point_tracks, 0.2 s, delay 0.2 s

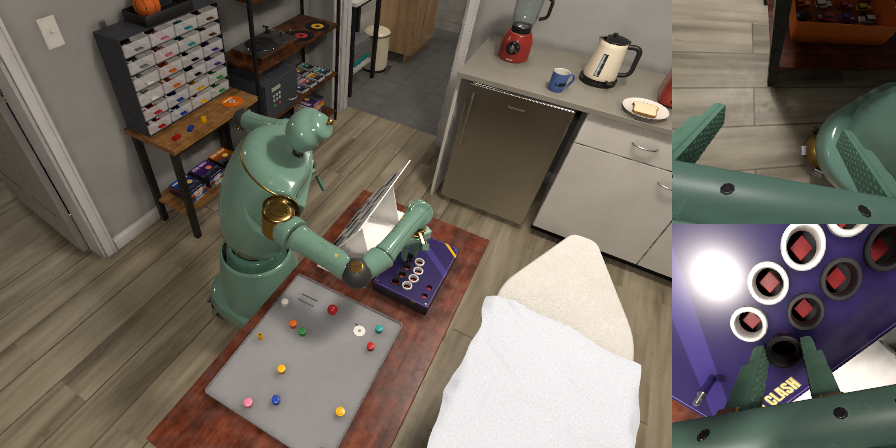R 258 110 1511, -2 71 71, -89 30 -33, 33. L -108 -145 2079, 43 87 23, -71 49 -51, 110. Base. Camera 1930, 3 -71 -71
0: (413.6, 230.6, 1.426)
1: (414.6, 251.8, 1.520)
2: (402.0, 256.7, 1.502)
10: (301.5, 170.6, 2.051)
11: (302.5, 199.1, 2.045)
12: (322.3, 187.0, 2.112)
base: (0.000, 0.000, 0.000)

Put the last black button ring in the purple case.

0: (413.3, 231.7, 1.430)
1: (410.5, 254.3, 1.518)
2: (405.6, 256.2, 1.511)
